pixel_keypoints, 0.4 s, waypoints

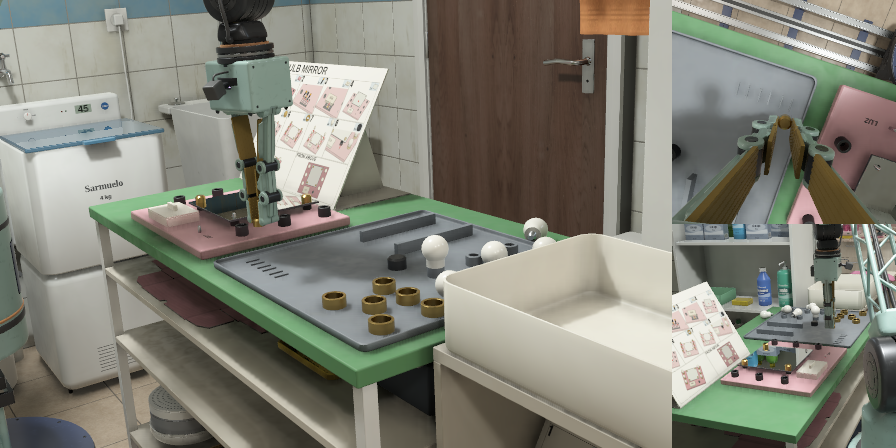R -120 -26 1360, 8 96 26, -67 -14 73, 18. Base. Camera 430, -7 -96 -27

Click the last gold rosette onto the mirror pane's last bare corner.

R400352580412453584401450577 B500500500
